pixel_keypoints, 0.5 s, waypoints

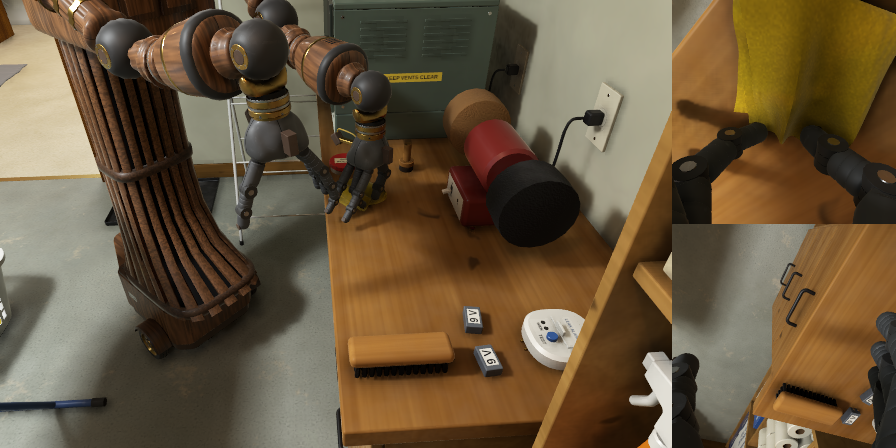R -78 -35 775, 9 82 56, 83 -38 42, 126, tips 0 -76 145, 23 74 146, 0 73 147, -23 75 147. L 71 -57 1058, 2 82 57, 69 -43 59, 24, tips 0 22 144, 23 -100 132, 0 -20 146, -23 -98 133. Camera 600, -1 -81 -59

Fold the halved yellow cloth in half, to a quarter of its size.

R437359500t500500500i500500500m500500500r500499499 L535383506538454502529463509t500495500i500497497m500507500r500496496
